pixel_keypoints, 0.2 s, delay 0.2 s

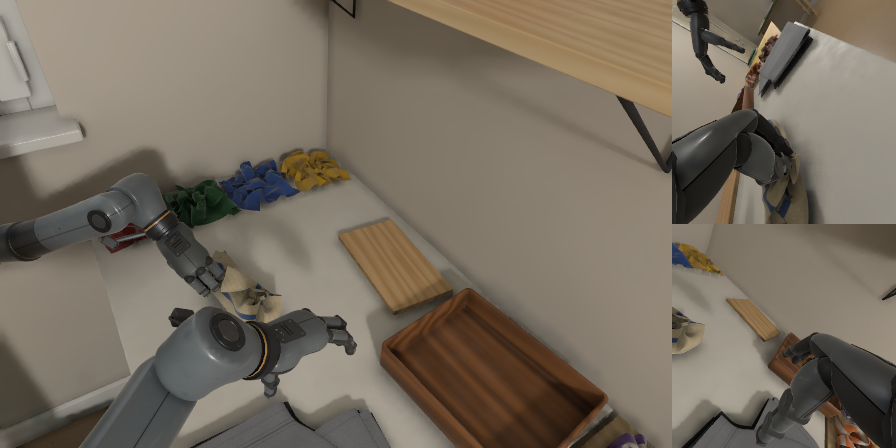R -47 196 660, 11 68 72, 73 -54 41, 96, tips 18 -13 122, 29 105 124, 6 107 124, -18 107 121. L -262 124 922, 25 60 76, -67 -46 58, 0, tips 17 -44 121, 24 -56 125, 6 -54 123, -13 -50 121. Camera 740, 3 -77 -64

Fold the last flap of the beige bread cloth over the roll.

R452635500t500500501i500501500m500500500r500500500 L346531499371578500378588496t502487494i499512495m500504498r500500500
